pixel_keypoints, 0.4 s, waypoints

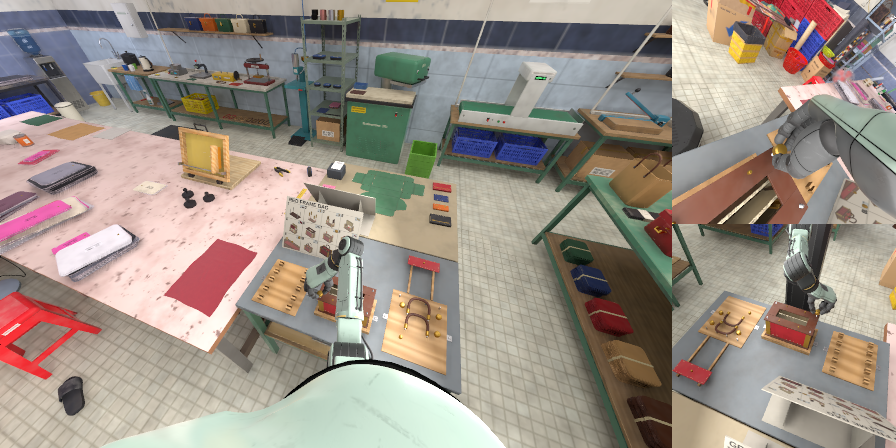R -64 274 899, 0 70 72, -98 15 -14, 15, tips 19 38 149, 31 72 149, 8 73 150, -13 52 68. Base. Head 23 46. Camera 1011, 0 -70 -72

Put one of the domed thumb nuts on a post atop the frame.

R481581515486602512481603515t501514496i499493498m500493497r500500500 B500500500
